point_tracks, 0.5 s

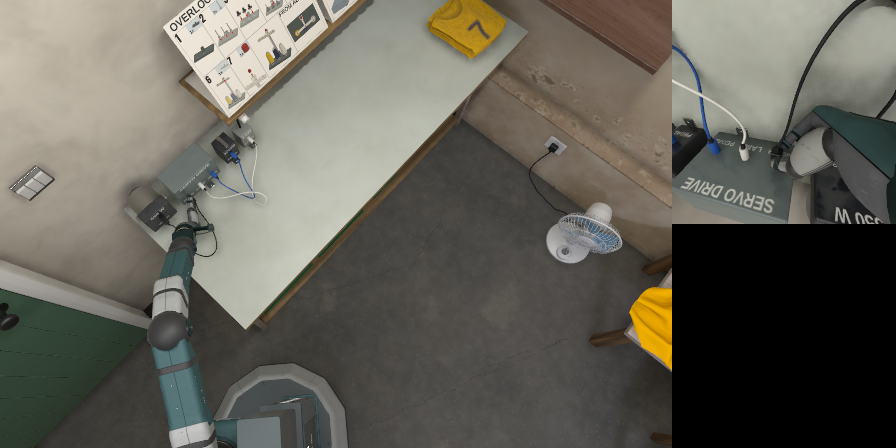R -478 -74 1649, -16 -92 36, -9 38 92, 1, tips 14 36 124, 16 58 125, 7 45 63. Base. Camera 1583, -2 -31 -95
0: (192.5, 234.2, 1.606)
1: (190.0, 199.3, 1.639)
2: (191.1, 201.8, 1.658)
3: (0.014, 0.036, 0.124)
4: (0.016, 0.058, 0.125)
5: (0.007, 0.045, 0.063)
base: (0.000, 0.000, 0.000)

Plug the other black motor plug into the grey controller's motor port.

0: (189.9, 231.4, 1.609)
1: (187.2, 196.6, 1.643)
2: (188.3, 199.2, 1.661)
3: (0.018, 0.068, 0.110)
4: (0.022, 0.027, 0.109)
5: (0.007, 0.045, 0.062)
